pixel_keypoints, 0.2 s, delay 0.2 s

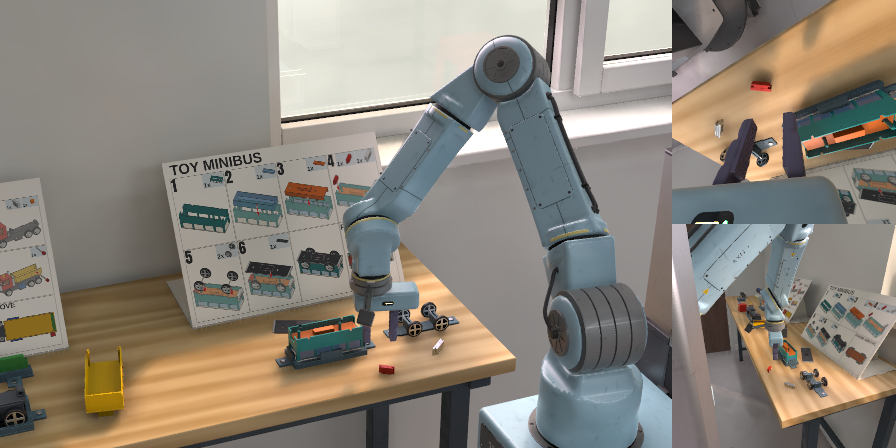R 57 183 1833, 1 90 43, -99 5 -9, 32. Camera 1016, 0 -90 -43

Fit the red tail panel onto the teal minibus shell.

R542588502556684497526679506
